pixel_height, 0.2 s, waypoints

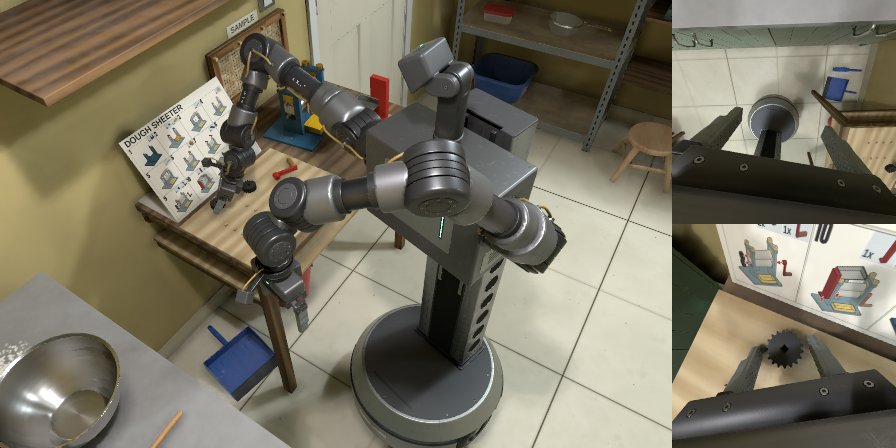R -442 1188 1219, -50 87 -1, -3 -1 100, 64. L -148 885 601, 0 100 0, -66 0 76, 110. Base. Camera 1213, -4 73 68, 100 5 0

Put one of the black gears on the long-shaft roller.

R217201026500499500500 L283306328 B500500500
